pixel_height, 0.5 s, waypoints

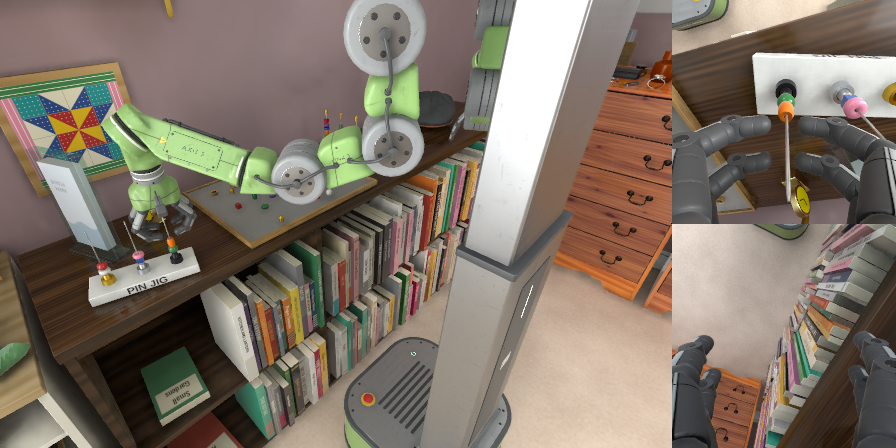R 469 463 1226, 0 100 0, -93 0 37, 126, tips 18 -74 147, 18 74 147, -18 74 147, -18 -74 147. L -391 457 675, -9 98 16, -87 0 -49, 21, tips 18 18 131, 18 -19 131, -18 -19 130, -18 18 131. Base. Camera 549, -2 55 83, 100 3 0

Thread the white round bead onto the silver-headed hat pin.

R473137085500500500500 L192192096511487510501t500501500i500499500m500499500r500501500 B500500500
